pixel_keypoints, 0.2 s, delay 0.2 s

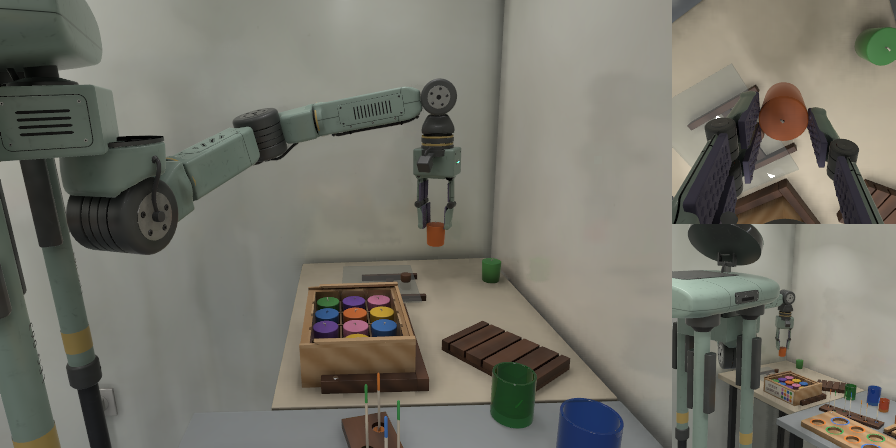R 208 -10 967, 4 96 27, 86 10 -50, 37. Base. Camera 386, -4 -96 -26

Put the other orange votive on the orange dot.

R599418370585513373612517375 B500500500
